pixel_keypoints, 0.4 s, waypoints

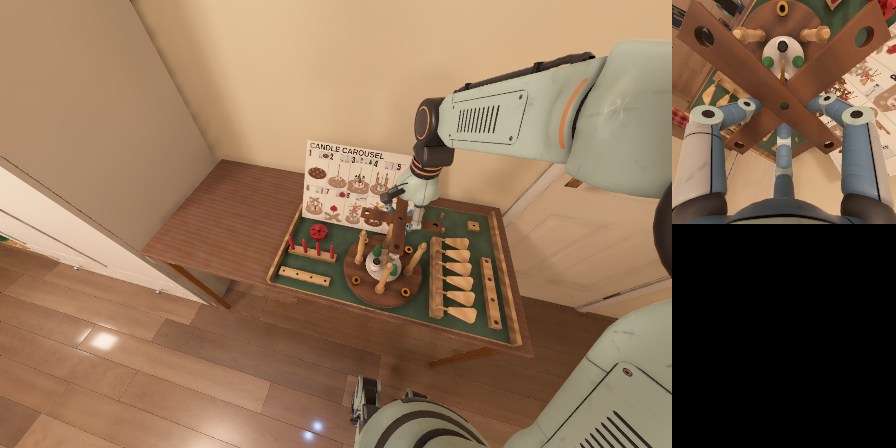R 179 -20 571, 1 59 81, 0 -81 59, 38, tips 0 -34 146, 30 18 146, -10 6 146. Base. Camera 743, 0 -59 -81

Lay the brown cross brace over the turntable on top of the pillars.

R581440517569501521565481506t500512497i487492496m511492493 B500500500
